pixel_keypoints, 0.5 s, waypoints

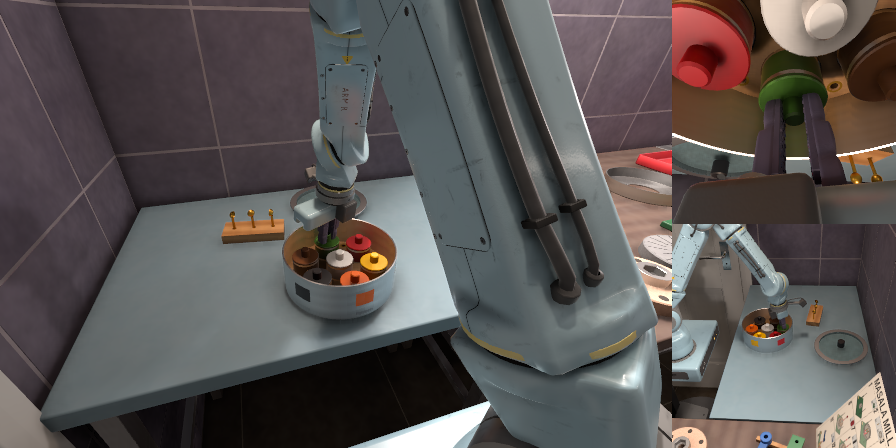R -12 19 610, -11 78 62, -73 36 -58, 14. Camera 402, 0 -85 -53

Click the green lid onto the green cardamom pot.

R498433501502505508484519494
